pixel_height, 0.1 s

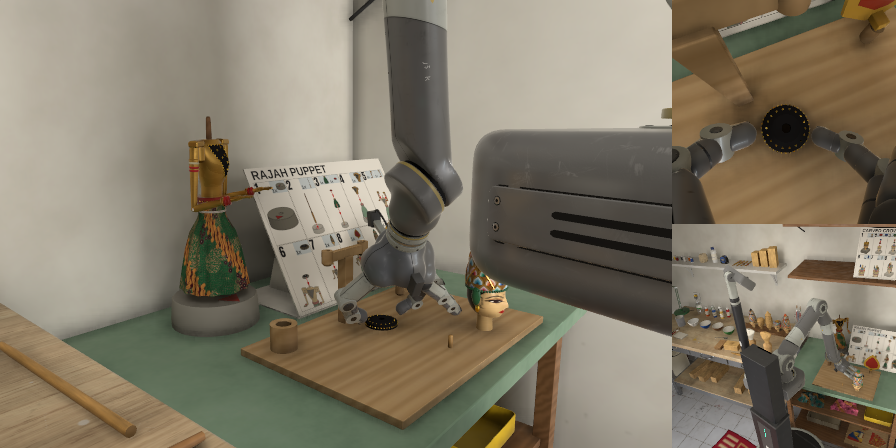R 76 312 825, -14 85 51, 93 -6 36, 55, tips 0 -40 163, 30 124 157, 0 38 165, -30 124 157. Base. Camera 347, 0 19 98, 100 0 0

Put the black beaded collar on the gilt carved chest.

R381314029500500500500t500500500i500501500m500500501r500501500
